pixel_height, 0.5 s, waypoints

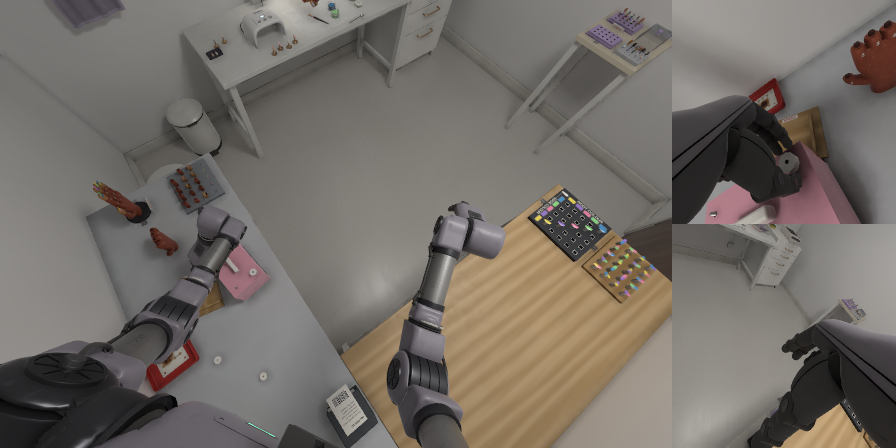R 337 737 279, 0 100 0, 38 0 93, 96, tips 15 -12 123, 26 105 124, 5 106 125, -16 106 122, -40 102 103. L -444 919 231, 0 100 0, 71 0 71, 32, tips 15 -23 124, 23 -70 125, 5 -70 125, -11 -40 66, -27 -38 59. Base. Camera 1052, 0 93 36, 100 0 0

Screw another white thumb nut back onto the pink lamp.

R449226315 L209256133500500500484t500493500i500509500m500509500r500500499l500500500 B500499500
